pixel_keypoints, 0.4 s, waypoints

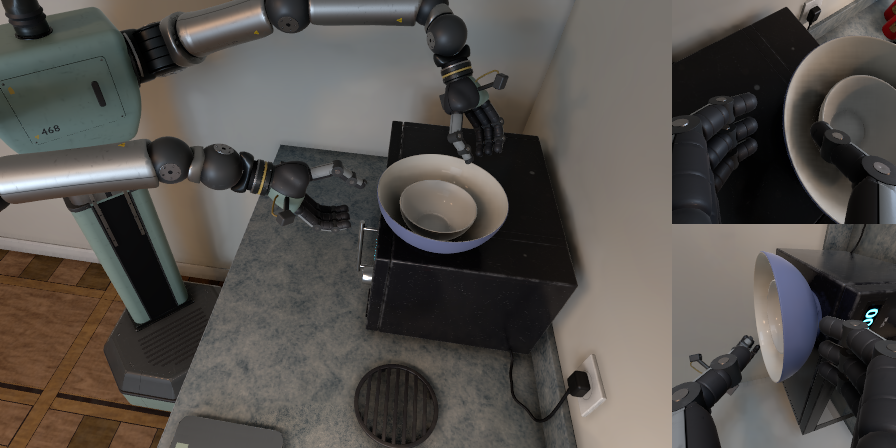R 24 -44 801, 94 22 28, -35 71 61, 61, tips 0 -40 145, 23 39 146, 0 39 147, -23 39 146. L 289 -149 897, 31 94 15, -78 34 -53, 47, tips 0 33 145, 23 -32 146, 0 -32 147, -23 -32 146. Camera 964, 2 -69 -73

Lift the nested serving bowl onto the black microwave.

R397415471472412470458468475t500498500i500501500m500501500r500501500 L610255501614349500637338503t500502500i500499500m500499500r500500500
